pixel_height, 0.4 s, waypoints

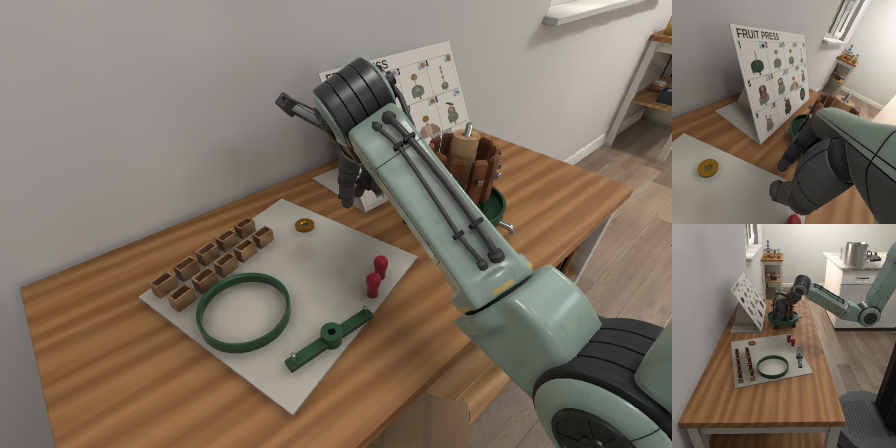R 28 354 538, -21 96 19, 60 -2 80, 5, tips 19 39 148, 21 74 150, 8 52 90, -13 49 79. Base. Camera 518, -1 61 79, 100 1 0

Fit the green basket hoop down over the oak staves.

R284252099490453480499t500500500i500499500m500500500r500500500 B500500500
